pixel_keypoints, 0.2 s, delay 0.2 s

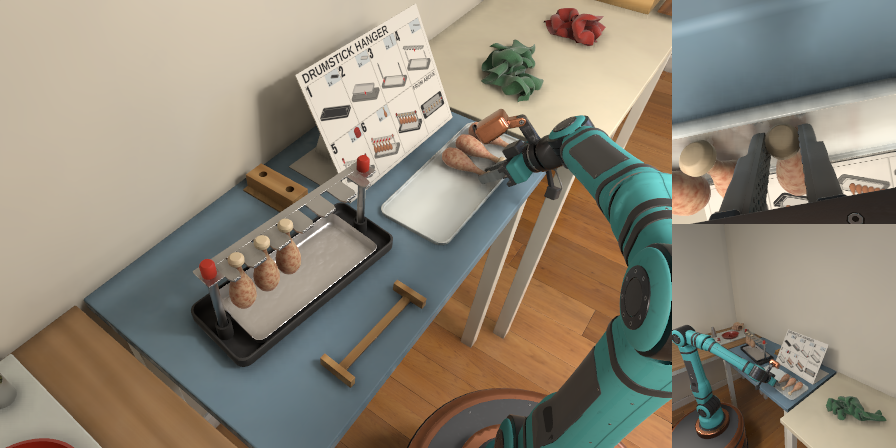R 348 -113 1225, -54 21 82, -61 58 -54, 24. Camera 838, 0 -69 -73

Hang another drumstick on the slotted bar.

R696389486655408485649421488
